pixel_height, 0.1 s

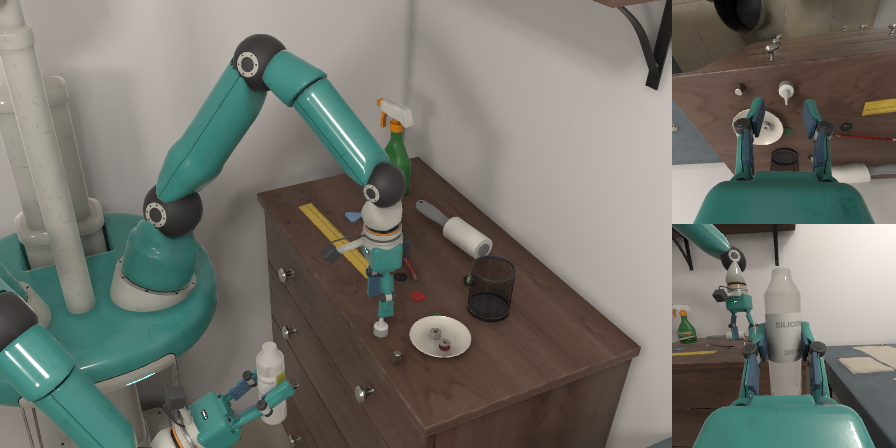R -89 774 759, 83 -42 37, 41 1 -91, 37. L 77 816 996, 1 100 -1, -27 1 96, 50. Camera 899, 0 55 84, 100 0 0

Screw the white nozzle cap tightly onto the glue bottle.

R275379125500500500493 L381298079501499501500
